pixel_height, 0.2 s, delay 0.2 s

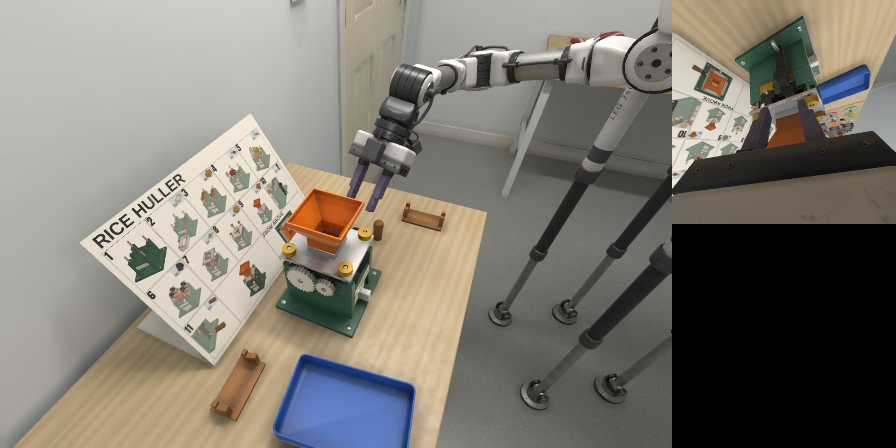R 39 434 514, -40 79 -46, 76 0 -65, 38. Base. Camera 614, -2 69 72, 100 2 0

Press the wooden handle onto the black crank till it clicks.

R370192178529565454506 B500500500
